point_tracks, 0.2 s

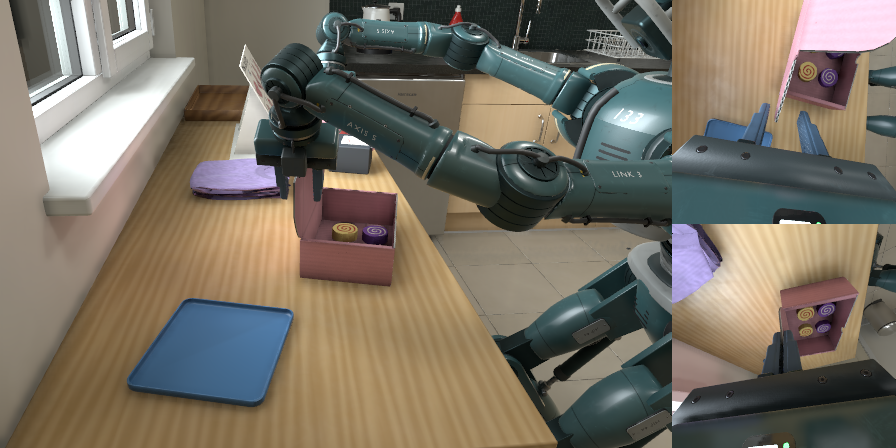R -22 -198 1097, -7 100 1, 100 7 -6, 2. L -54 -51 797, 0 62 79, 100 7 -5, 40. Base. Camera 488, 4 -90 -43
0: (328.7, 71.9, 1.095)
1: (319.5, 128.7, 1.098)
2: (330.0, 129.3, 1.096)
10: (295.6, 130.3, 0.703)
11: (319.3, 191.1, 0.796)
12: (280.6, 188.6, 0.799)
base: (0.000, 0.000, 0.000)

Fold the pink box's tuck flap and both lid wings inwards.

0: (328.7, 71.8, 1.095)
1: (320.1, 128.7, 1.098)
2: (329.6, 129.3, 1.097)
10: (295.5, 130.6, 0.702)
11: (306.4, 190.5, 0.796)
12: (293.4, 189.7, 0.797)
